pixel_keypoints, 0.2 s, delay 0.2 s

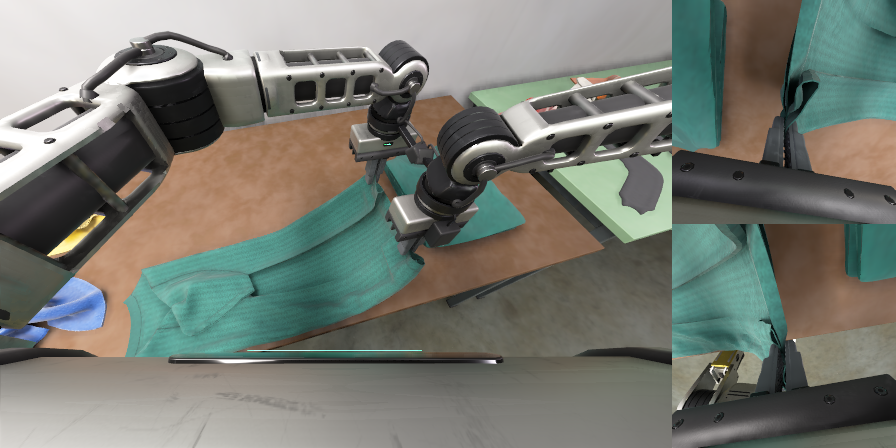R 129 40 403, -7 58 81, 96 -18 21, 6. L 80 -103 494, -5 53 85, -96 20 -18, 4. Base. Head 0 58. Camera 1338, 0 -53 -85

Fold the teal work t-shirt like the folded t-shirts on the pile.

R623390240576495307593489311 L556277306536381349545380347 B500500500 E500500
